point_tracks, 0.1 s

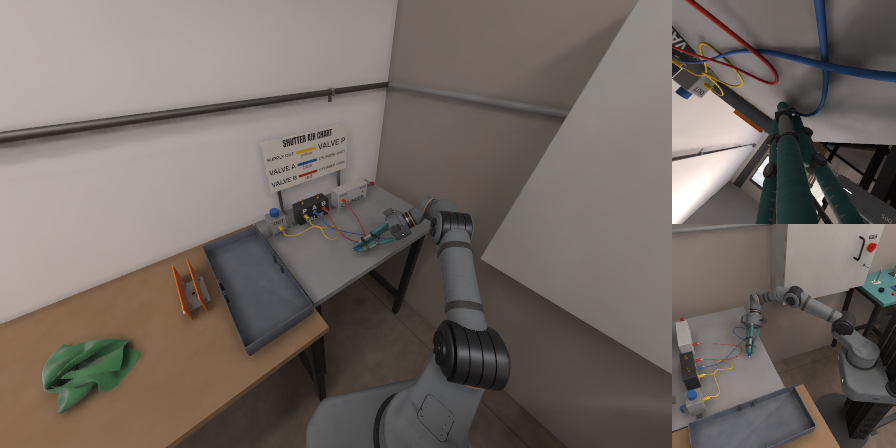R 93 87 886, -84 48 24, 52 61 60, 16. Head -10 40. Camera 656, 0 -77 -64
0: (385.6, 230.5, 0.857)
1: (356.3, 242.4, 0.876)
2: (360.4, 247.4, 0.897)
head: (-0.171, 0.691)

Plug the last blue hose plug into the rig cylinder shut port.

0: (386.2, 228.5, 0.838)
1: (356.8, 240.3, 0.867)
2: (359.2, 243.3, 0.878)
head: (-0.174, 0.692)
